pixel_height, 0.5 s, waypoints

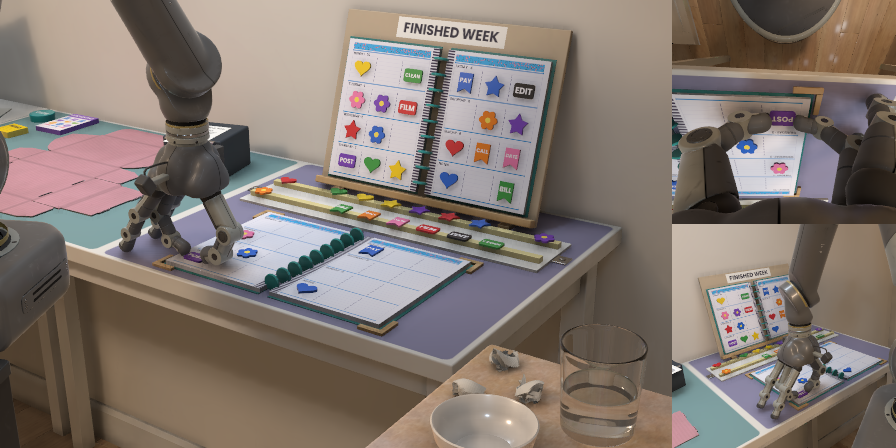R -217 577 1365, -2 100 2, -81 -3 59, 26, tips 0 -28 158, 30 110 168, 0 22 160, -30 111 168. Base. Camera 589, -1 36 93, 100 2 0

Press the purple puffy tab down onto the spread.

R192249020502500502514t500494500i500508495m500508500r500507495 B500500500
